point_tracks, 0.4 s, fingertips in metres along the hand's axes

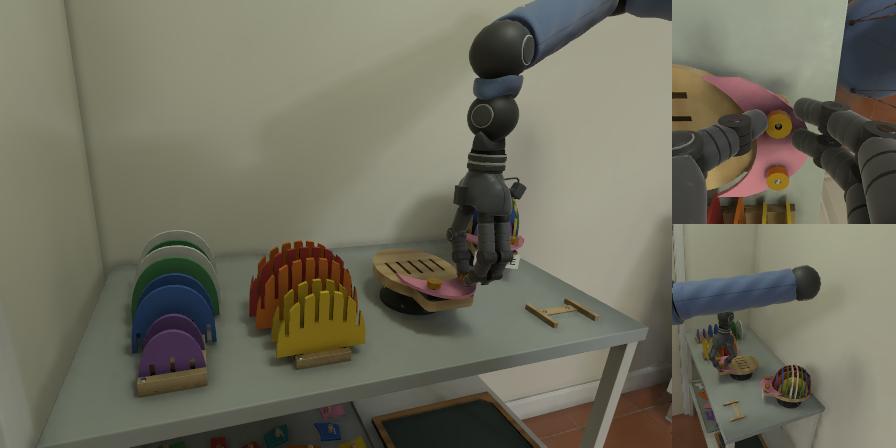R 240 82 718, -3 96 27, 28 27 -92, 21, tips 0 -26 177, 15 18 177, -15 18 178. Camera 1216, 5 -95 -32
0: (479.8, 203.3, 0.685)
1: (464.2, 265.4, 0.737)
2: (478.0, 274.2, 0.699)
3 thumb: (0.000, -0.026, 0.177)
4 index: (0.015, 0.018, 0.177)
5 middle: (-0.015, 0.018, 0.178)

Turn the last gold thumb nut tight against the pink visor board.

0: (498.6, 207.9, 0.662)
1: (481.1, 272.2, 0.712)
2: (498.1, 281.7, 0.672)
3 thumb: (0.000, -0.025, 0.175)
4 index: (0.015, 0.020, 0.177)
5 middle: (-0.015, 0.020, 0.178)
